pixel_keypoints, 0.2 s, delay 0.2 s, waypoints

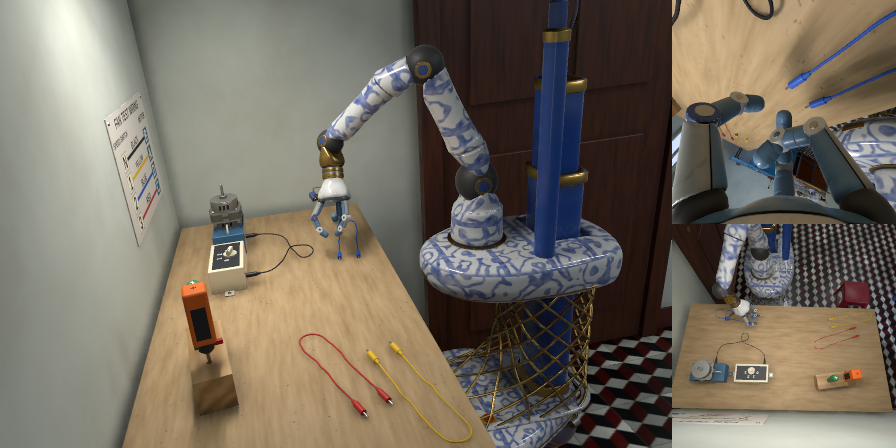R 5 26 1458, 8 99 -7, 97 -6 22, 20, tips 0 -33 141, -18 -10 95, 1 0 140. Base. Camera 664, -10 -92 -39

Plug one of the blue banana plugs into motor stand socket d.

R498462517497526514514523507t500500500i500500501m500500500 B500500500
